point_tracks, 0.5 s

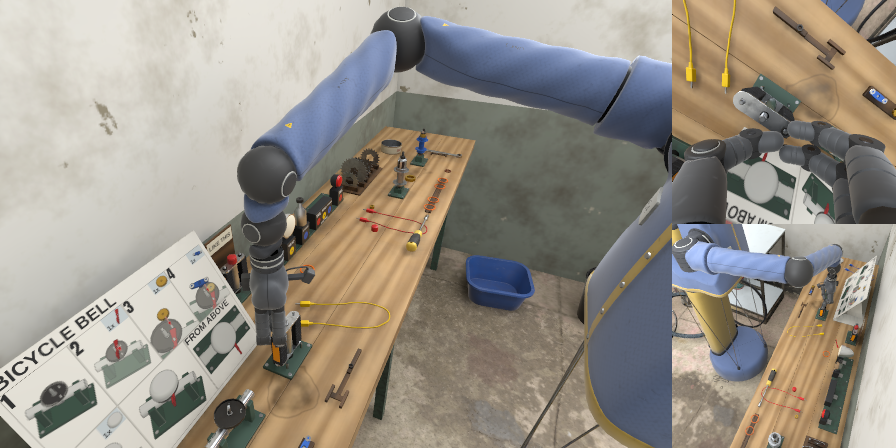R -127 222 807, -2 85 53, 11 53 -84, 0, tips 0 -12 159, 15 13 161, -15 5 158. Base. Camera 736, 2 -84 -54
0: (268.8, 286.8, 0.743)
1: (272.9, 327.7, 0.816)
2: (272.6, 335.1, 0.799)
3: (0.000, -0.012, 0.159)
4: (0.015, 0.013, 0.161)
5: (-0.015, 0.005, 0.158)
base: (0.000, 0.000, 0.000)

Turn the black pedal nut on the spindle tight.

0: (270.4, 289.2, 0.738)
1: (270.5, 331.7, 0.806)
2: (278.2, 335.8, 0.797)
3: (0.000, -0.009, 0.159)
4: (0.015, 0.010, 0.160)
5: (-0.015, 0.007, 0.160)
